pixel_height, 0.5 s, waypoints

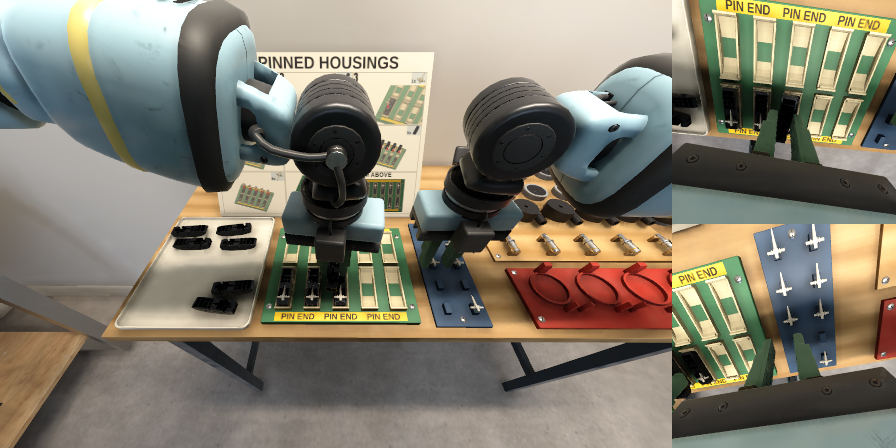R 158 307 207, 0 100 0, 100 0 1, 25. L -3 299 189, -1 100 0, 99 1 -12, 18. Base. Head 0 48. Camera 357, 0 74 67, 100 0 0

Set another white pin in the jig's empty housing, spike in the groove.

R464252039500500499500 L369275047500488500495 B500500500 E500500
